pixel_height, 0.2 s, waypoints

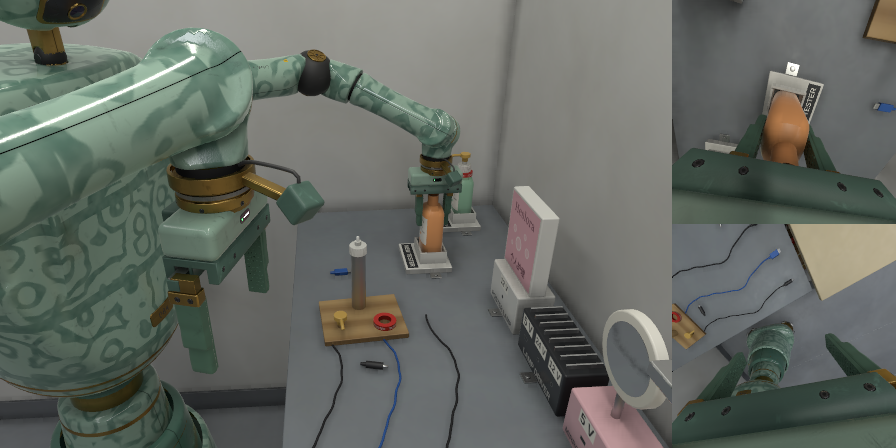R -106 293 388, 0 100 0, -25 0 -97, 110. L 201 528 1038, -1 100 1, -100 0 -4, 48. Base. Camera 637, -1 46 89, 100 3 0

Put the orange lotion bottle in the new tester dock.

R233315343500500500500 L431220103500500500490 B500500500
